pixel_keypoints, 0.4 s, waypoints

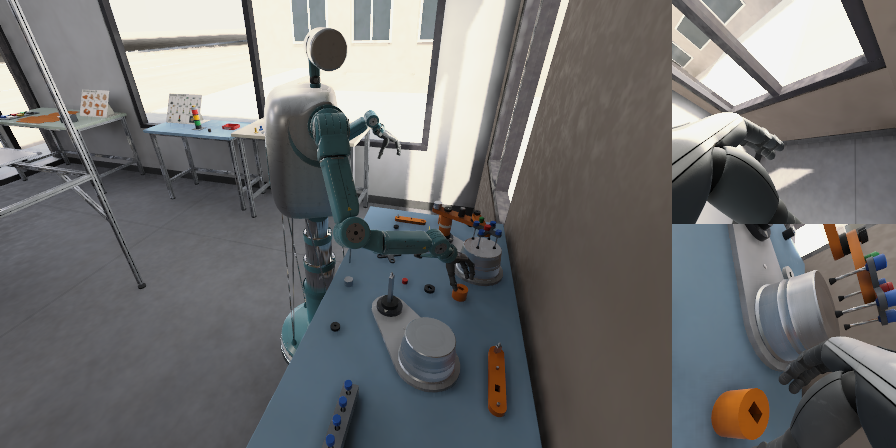R 440 201 1138, 29 93 22, 75 -37 56, 70, tips 15 4 125, 21 89 126, 4 89 125. L 280 -362 1707, 3 85 53, -92 22 -31, 96, tips 15 12 123, 21 -106 124, 4 -106 125. Base. Camera 852, -3 -85 -53

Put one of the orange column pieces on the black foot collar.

R616542506617596508629580503t500504500i500496500m500495500 L553362500
